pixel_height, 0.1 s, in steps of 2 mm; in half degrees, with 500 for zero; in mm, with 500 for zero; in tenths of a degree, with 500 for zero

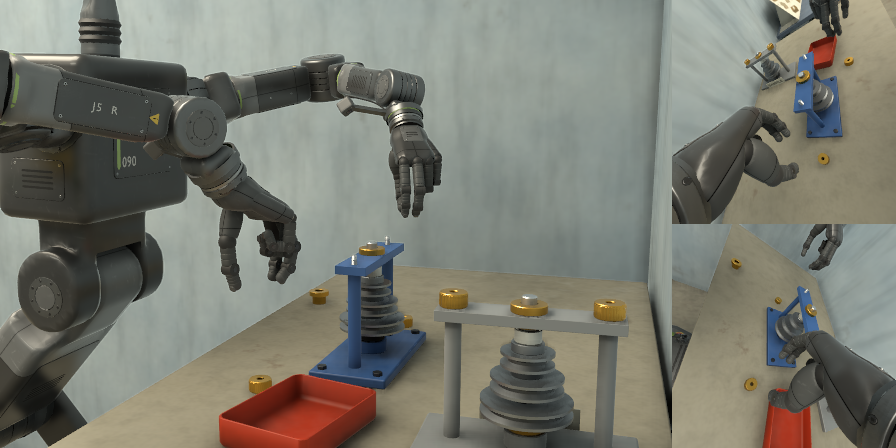R -105 213 936, 0 100 0, 72 0 69, 52, tips 15 14 124, 23 80 126, 6 81 125, -10 40 66, -21 39 59. L 117 164 1237, 1 100 0, -16 0 99, 42, tips 15 -18 124, 24 -75 125, 6 -76 125, -10 -40 66, -21 -39 60. Base. Camera 1168, 0 15 99, 100 1 0

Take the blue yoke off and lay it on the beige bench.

R257251493500520500501t500500500i500500500m500500500r500500500l500500499 L405206502500500500499t500500500i500500500m500500500r500500500l500500500 B500500500
